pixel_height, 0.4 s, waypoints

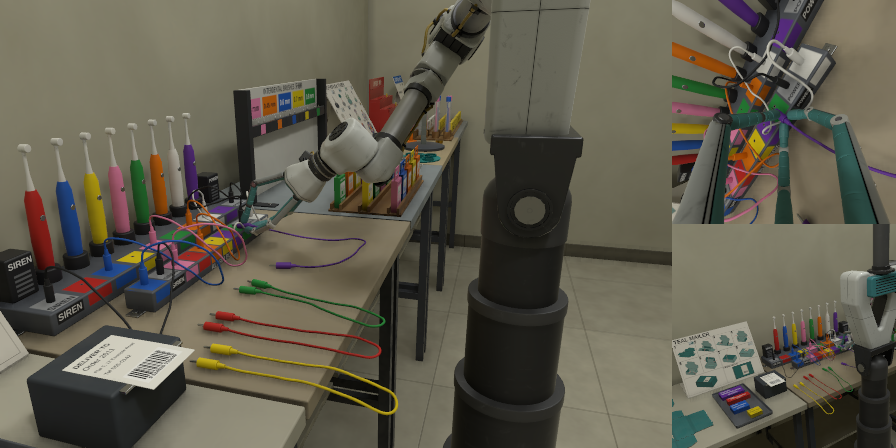R -190 346 1058, -74 63 23, 60 78 -18, 11, tips 0 -13 198, 10 6 198, -9 5 198. Base. Camera 391, 0 31 95, 100 1 0

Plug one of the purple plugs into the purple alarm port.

R249216064499501496489t500511497i487493495m513493495 B500500500
